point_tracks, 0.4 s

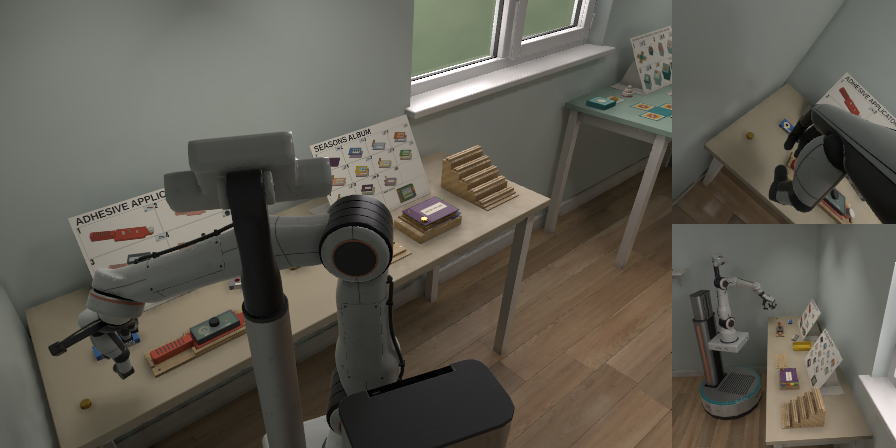R -454 289 1028, 4 84 54, -71 -36 61, 18, tips 24 39 155, 24 95 157, 9 62 105, -14 56 94, -30 56 84. Base. Camera 924, -4 -84 -54
0: (97.3, 320.6, 0.963)
1: (118.9, 368.1, 1.017)
2: (111.0, 358.4, 1.040)
3: (0.024, 0.039, 0.155)
4: (0.024, 0.095, 0.157)
5: (0.009, 0.062, 0.105)
6: (-0.014, 0.056, 0.094)
7: (-0.030, 0.056, 0.084)
base: (0.000, 0.000, 0.000)

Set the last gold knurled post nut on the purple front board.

0: (84.7, 330.0, 0.981)
1: (107.5, 375.6, 1.036)
2: (98.5, 366.9, 1.057)
4: (0.024, 0.094, 0.157)
5: (0.009, 0.061, 0.105)
